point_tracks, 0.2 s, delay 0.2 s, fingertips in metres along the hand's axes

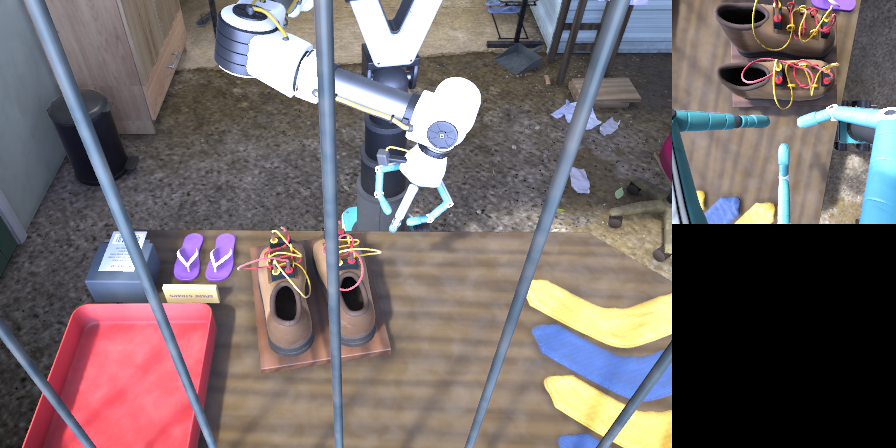R 109 12 1154, -28 70 66, 35 -57 75, 40, tips 0 -27 167, 22 13 166, -23 13 167. Base. Camera 1835, -2 -69 -72
0: (414.1, 183.3, 1.075)
1: (386.7, 238.1, 1.132)
2: (395.3, 220.3, 1.177)
3 thumb: (0.000, -0.027, 0.167)
4 index: (0.022, 0.013, 0.166)
5 middle: (-0.023, 0.013, 0.167)
base: (0.000, 0.000, 0.000)

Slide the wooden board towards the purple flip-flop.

0: (405.2, 138.3, 0.996)
1: (385.0, 201.9, 1.057)
2: (395.2, 181.0, 1.103)
3 thumb: (0.000, -0.029, 0.168)
4 index: (0.025, 0.014, 0.167)
5 middle: (-0.026, 0.015, 0.168)
